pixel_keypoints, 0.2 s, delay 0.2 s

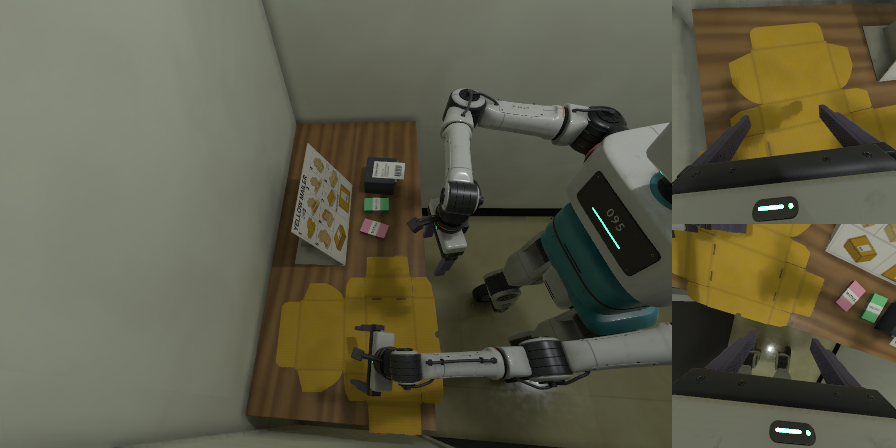R 257 75 878, 6 49 87, -13 -86 49, 101. L 61 364 926, -32 26 91, 10 -95 31, 128. Base. Camera 1061, -11 -49 -86

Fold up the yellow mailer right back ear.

R577519585566561597563531558 L539700508522675494520713520 B500500500
